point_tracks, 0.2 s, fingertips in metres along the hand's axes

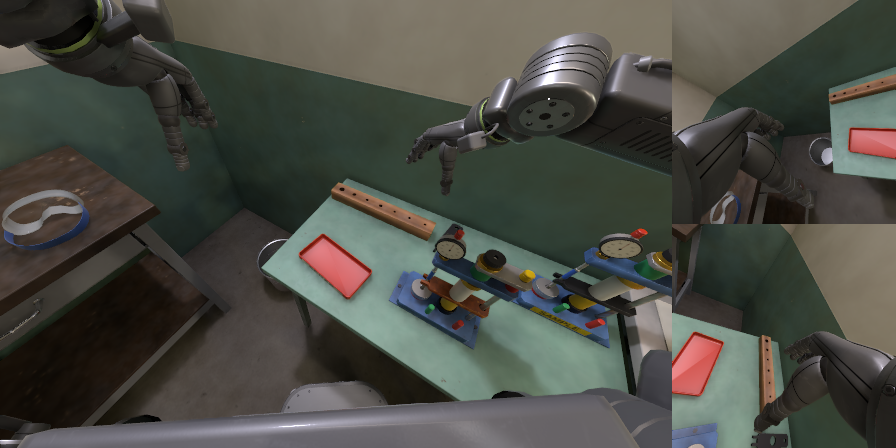R 171 -95 418, -1 62 79, -41 -72 56, 81, tips 13 -10 103, 18 89 104, 3 90 105, -11 90 102, -24 88 86. L -180 -109 289, 0 64 77, 5 77 -64, 81, tips 13 10 103, 18 -89 104, 3 -90 105, -11 -90 102, -24 -88 86. Base. Head -3 50. Camera 644, 0 -64 -77
0: (454.0, 106.1, 0.324)
1: (445.2, 189.3, 0.390)
2: (410.6, 157.2, 0.446)
3 thumb: (0.013, -0.010, 0.103)
4 index: (0.018, 0.089, 0.104)
5 middle: (0.003, 0.090, 0.105)
6 ring: (-0.011, 0.090, 0.102)
7 little: (-0.024, 0.088, 0.086)
10: (130.4, 11.0, 0.197)
11: (180.5, 161.4, 0.256)
12: (207.7, 119.9, 0.321)
13 thumb: (0.013, 0.010, 0.103)
14 index: (0.018, -0.089, 0.104)
15 middle: (0.003, -0.090, 0.105)
16 ring: (-0.011, -0.090, 0.102)
17 little: (-0.024, -0.088, 0.086)
base: (0.000, 0.000, 0.000)
head: (-0.052, 0.874)

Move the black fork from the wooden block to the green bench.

0: (453.2, 107.0, 0.324)
1: (445.6, 190.9, 0.386)
2: (411.0, 159.6, 0.446)
10: (130.5, 11.2, 0.197)
11: (180.7, 161.5, 0.257)
12: (207.8, 120.0, 0.321)
head: (-0.051, 0.874)
